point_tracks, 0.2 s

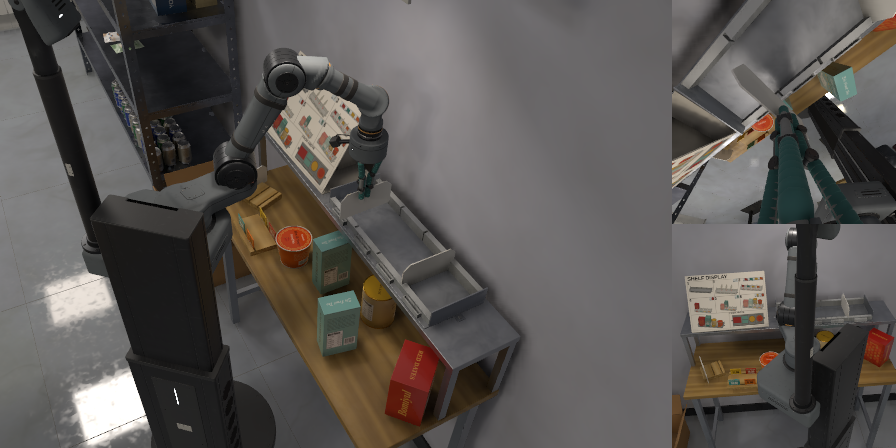R 76 -87 1715, -5 73 68, 52 60 -60, 7. Base. Camera 1512, 4 -73 -68
0: (366.0, 157.5, 1.632)
1: (359.7, 189.1, 1.723)
2: (365.0, 194.7, 1.707)
base: (0.000, 0.000, 0.000)

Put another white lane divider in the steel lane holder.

0: (382.8, 167.1, 1.617)
1: (376.8, 199.5, 1.705)
2: (380.8, 203.7, 1.692)
